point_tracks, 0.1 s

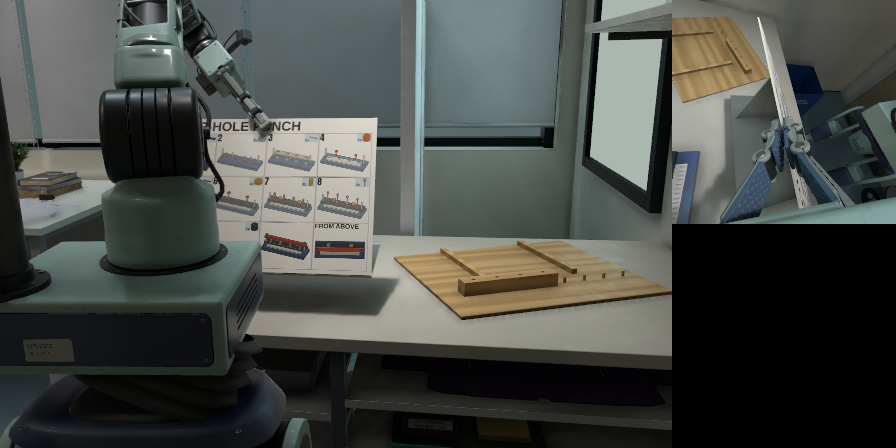R -141 -197 1187, 60 74 -29, -15 -26 -95, 3. Base. Camera 439, -2 -97 -25
0: (228.3, 79.9, 1.222)
1: (263.8, 124.0, 1.198)
2: (260.7, 119.2, 1.176)
base: (0.000, 0.000, 0.000)

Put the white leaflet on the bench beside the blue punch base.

0: (219.3, 90.0, 1.240)
1: (253.9, 133.1, 1.214)
2: (250.9, 129.0, 1.194)
